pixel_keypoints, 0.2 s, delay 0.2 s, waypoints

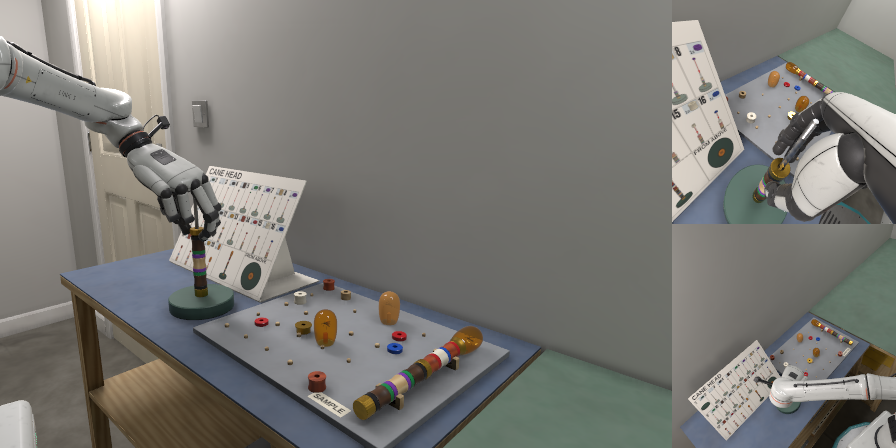R -299 9 1003, 12 89 44, 87 12 -48, 39, tips 21 37 176, 34 97 178, 9 97 178, -14 57 90, -31 56 80. Base. Camera 429, 0 -97 -24

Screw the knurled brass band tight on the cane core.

R358427495344507471376504524t500501500i500499499m500500500r500500504l501500504 B501499500
